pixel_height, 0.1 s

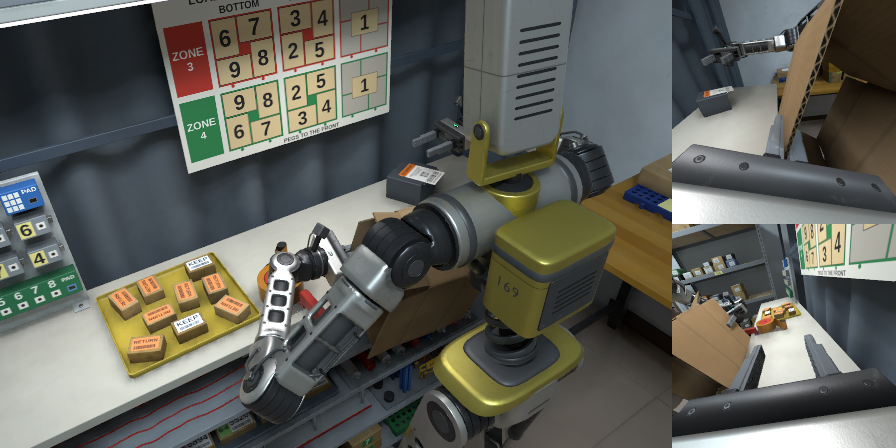R 215 693 1300, -88 12 -47, -47 0 88, 56. L 51 750 941, 87 13 48, 43 30 -85, 3. Base. Camera 890, -2 59 81, 100 3 0

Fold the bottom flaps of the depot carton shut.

R423146197 L366242149495499495501 B500500500
